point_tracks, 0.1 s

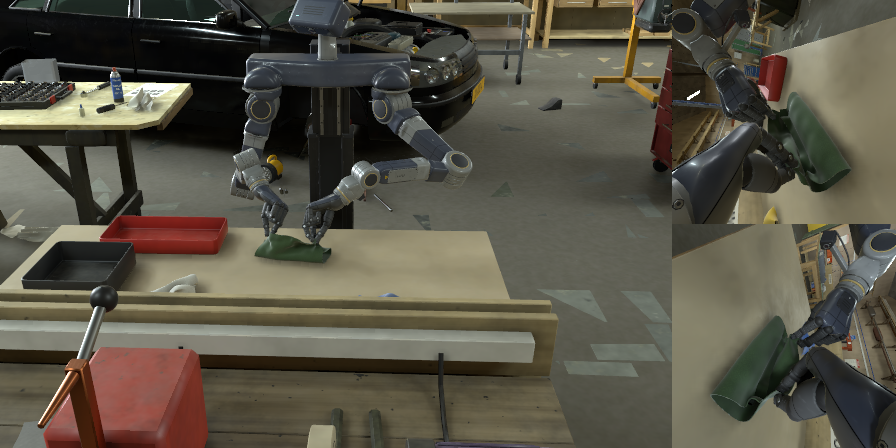R -193 26 1950, -17 97 -19, 96 11 -26, 0, tips 14 38 124, 17 50 125, 6 45 63, -10 43 56, -22 42 51. L -62 41 1916, -21 96 -18, 96 16 -24, 0, tips 15 -39 125, 27 -48 125, 6 -50 125, -10 -43 56, -22 -42 51. Base. Camera 1744, -1 -90 -43
0: (277.4, 192.9, 1.973)
1: (266.8, 231.4, 1.953)
2: (273.1, 232.2, 1.947)
3: (0.014, 0.038, 0.124)
4: (0.017, 0.050, 0.125)
5: (0.006, 0.045, 0.063)
6: (-0.010, 0.043, 0.056)
7: (-0.022, 0.042, 0.051)
10: (322.3, 197.9, 1.937)
11: (316.8, 237.8, 1.913)
12: (310.3, 236.7, 1.918)
13: (0.015, -0.039, 0.125)
14: (0.027, -0.048, 0.125)
15: (0.006, -0.050, 0.125)
16: (-0.010, -0.043, 0.056)
17: (-0.022, -0.042, 0.051)
base: (0.000, 0.000, 0.000)

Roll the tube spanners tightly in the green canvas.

0: (277.9, 193.0, 1.975)
1: (267.2, 231.4, 1.954)
2: (273.5, 232.3, 1.949)
3: (0.019, 0.067, 0.111)
4: (0.023, 0.022, 0.110)
10: (322.3, 197.8, 1.938)
11: (316.8, 237.7, 1.914)
12: (310.3, 236.5, 1.919)
13: (0.019, -0.070, 0.110)
14: (0.019, -0.035, 0.118)
15: (0.005, -0.036, 0.118)
16: (-0.011, -0.042, 0.056)
17: (-0.021, -0.041, 0.052)
